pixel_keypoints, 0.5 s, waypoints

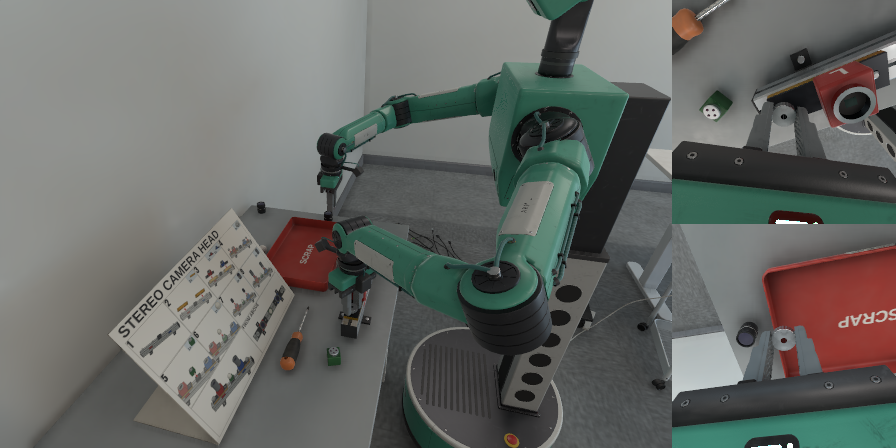R -15 -62 1273, -1 84 55, -24 53 -81, 24. L 39 198 920, 1 84 53, 74 -36 56, 24. Base. Camera 744, -1 -84 -54

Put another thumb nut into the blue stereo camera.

R516431461513479455516484470 L516564501519623484511619518
